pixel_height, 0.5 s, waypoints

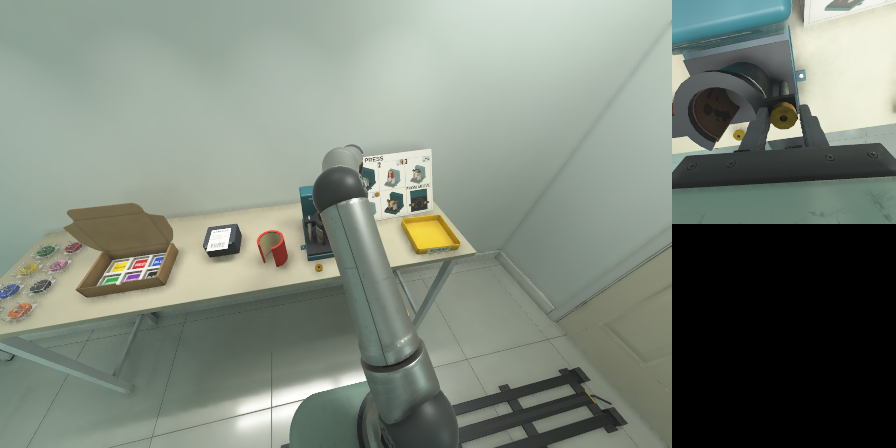R 50 566 683, 0 100 0, 99 0 11, 36. Base. Head -11 43. Camera 743, 0 68 73, 100 0 0

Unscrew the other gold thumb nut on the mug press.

R348209177500463500465 B500500500
